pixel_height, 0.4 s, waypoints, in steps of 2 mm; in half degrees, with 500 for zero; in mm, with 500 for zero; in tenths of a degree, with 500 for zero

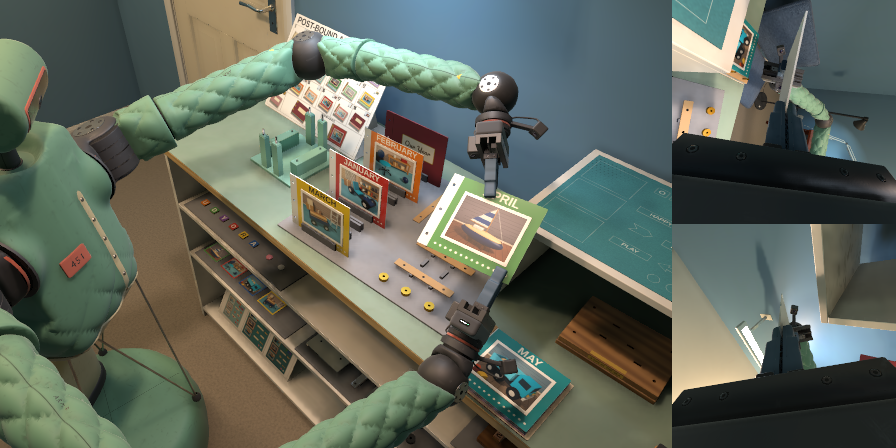R 293 718 664, 50 -57 65, 39 82 42, 1. L 293 647 805, -12 50 -86, -39 -82 -42, 1. Base. Camera 1758, 1 67 74, 100 -1 0

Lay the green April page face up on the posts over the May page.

R499274520500500500499 L490191556500500500530 B500500500
